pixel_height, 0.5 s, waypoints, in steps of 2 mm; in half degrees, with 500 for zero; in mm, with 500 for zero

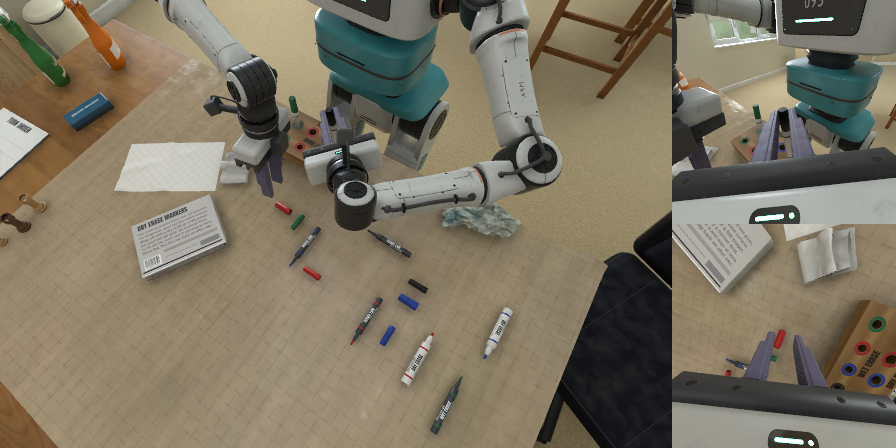R -182 648 411, -10 99 -10, 38 13 92, 32. L -47 548 504, -17 27 95, 97 -10 20, 16. Camera 1598, -6 90 43, 100 7 0

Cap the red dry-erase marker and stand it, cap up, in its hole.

R277198459510524488500 L340113517501513512484
